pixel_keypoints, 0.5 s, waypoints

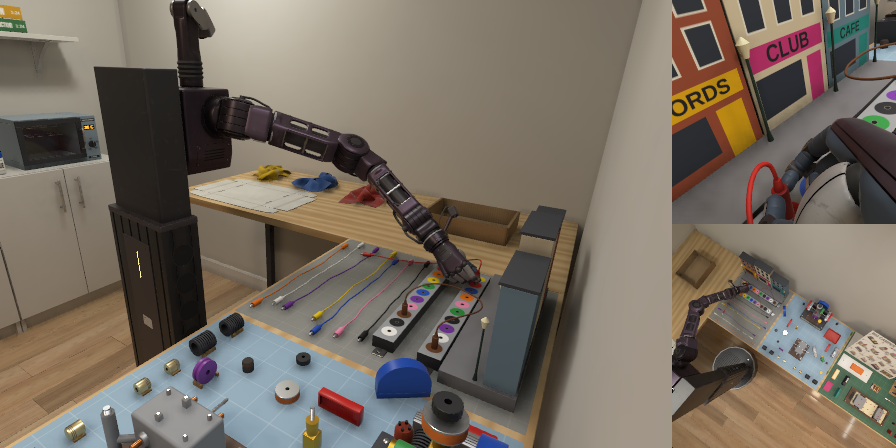R 337 129 963, 76 63 18, -10 38 -92, 1, tips 18 29 90, 15 48 92, 6 38 52, -9 36 47, -18 36 43. Base. Camera 490, 3 -94 -35

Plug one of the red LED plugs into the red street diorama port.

R607533505638581505639585512t499516490i504484489m500500500r500500500l500500500 B500500500
